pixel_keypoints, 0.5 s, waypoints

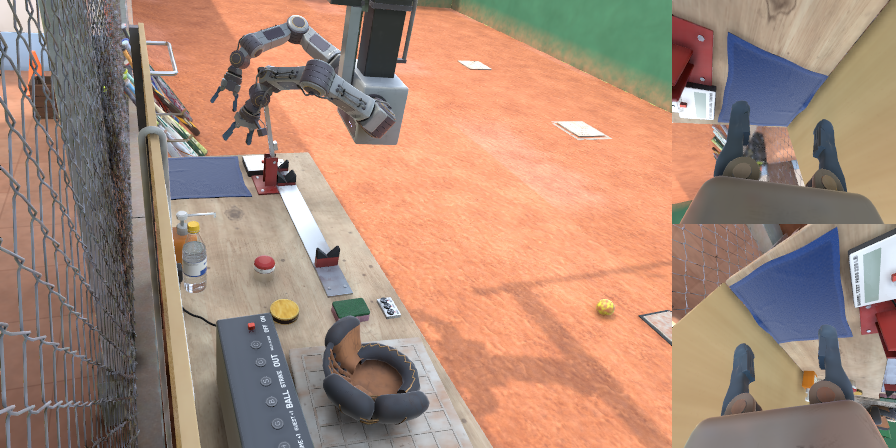R -432 -461 1965, -40 88 25, 90 32 30, 72. L -334 -289 1731, -50 69 52, -77 -8 -63, 72. Base. Camera 999, 13 -83 -55

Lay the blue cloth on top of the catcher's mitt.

R389318545375361553398365545 L406379542389422554413417546 B500500500
